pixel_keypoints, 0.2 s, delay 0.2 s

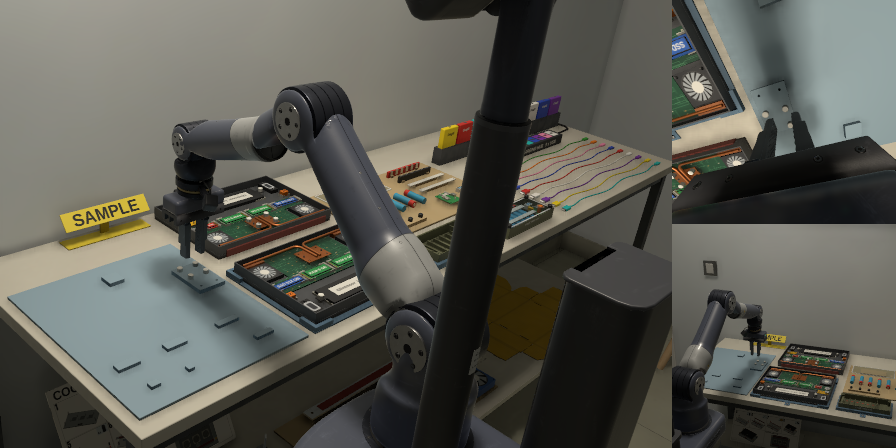R -278 48 1492, -11 89 44, -69 25 -68, 24. Base. Camera 809, 10 -89 -44

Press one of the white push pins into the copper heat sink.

R357470507364547507346556507 B500500500
